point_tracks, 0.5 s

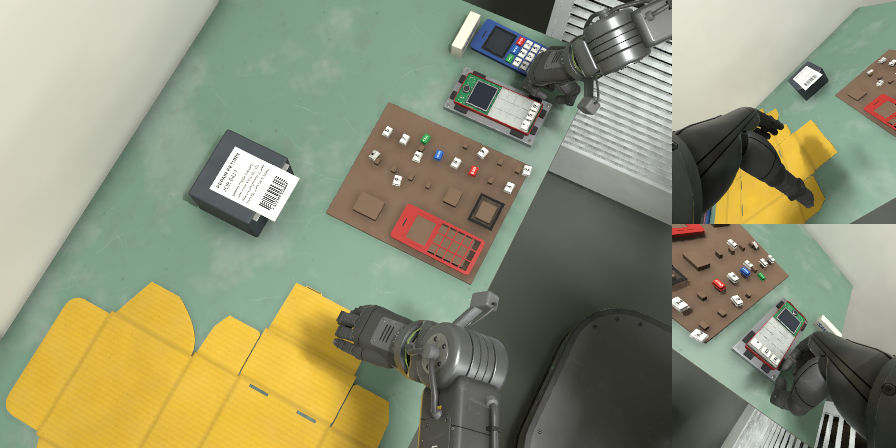R 334 -192 1261, 30 39 87, -83 -35 44, 5, tips 14 27 91, 15 52 92, 5 37 62, -8 34 56, -18 34 49. L 63 138 1002, 9 30 95, 88 43 -22, 81, tips 13 10 103, 18 -89 104, 3 -90 105, -11 -90 102, -24 -88 86. Camera 2010, -9 -30 -95
0: (545.3, 54.2, 1.157)
1: (558.8, 101.0, 1.255)
2: (543.7, 96.5, 1.266)
3: (0.014, 0.027, 0.091)
4: (0.015, 0.052, 0.092)
5: (0.005, 0.037, 0.062)
6: (-0.008, 0.034, 0.056)
7: (-0.018, 0.034, 0.049)
10: (382.5, 316.8, 0.888)
11: (423.2, 354.4, 0.991)
12: (350.3, 316.7, 1.013)
13: (0.013, 0.010, 0.103)
14: (0.018, -0.089, 0.104)
15: (0.003, -0.090, 0.105)
16: (-0.011, -0.090, 0.102)
17: (-0.024, -0.088, 0.086)

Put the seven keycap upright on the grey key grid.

0: (533.2, 56.7, 1.150)
1: (545.5, 102.5, 1.251)
2: (530.1, 98.1, 1.261)
5: (0.005, 0.037, 0.063)
7: (-0.018, 0.034, 0.048)
10: (382.5, 316.8, 0.888)
11: (423.3, 354.4, 0.990)
12: (350.3, 316.7, 1.013)
